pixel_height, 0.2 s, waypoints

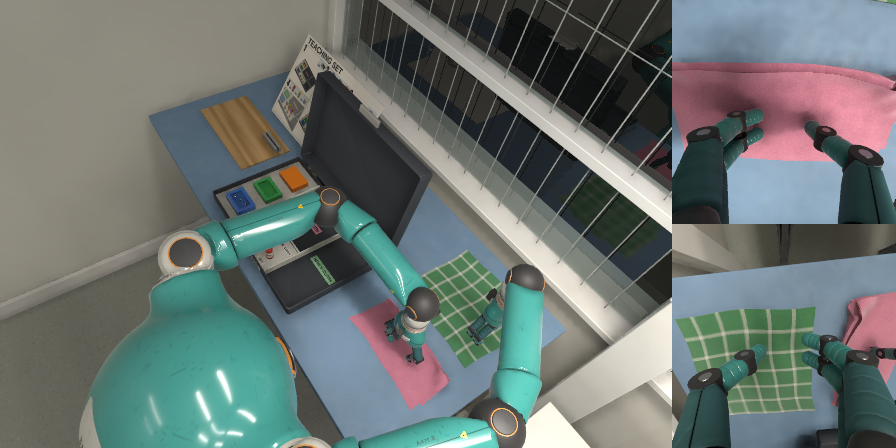R 438 1030 475, -1 100 0, -86 -1 -51, 38, tips 0 -28 145, 12 27 146, -12 27 147. L 246 1107 462, 0 100 2, 51 1 -86, 44, tips 0 31 145, 12 -30 147, -12 -30 146. Base. Camera 1129, 6 80 60, 100 -7 0

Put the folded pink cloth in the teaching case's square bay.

R485330099500500500501t500500500i500500500m500500499 L401346021500500500501t500500500i500500500m500500500 B500500500
